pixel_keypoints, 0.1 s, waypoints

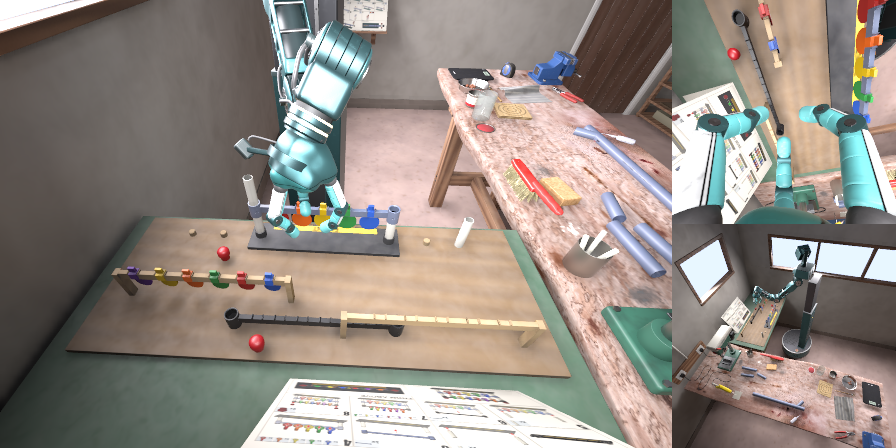R -46 -5 501, 1 71 70, 74 -48 48, 42, tips 0 -29 152, 25 15 152, -25 14 152. Base. Camera 612, 1 -71 -71

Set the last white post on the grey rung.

R467397502460504503486480499t500501500i500500500m500500500
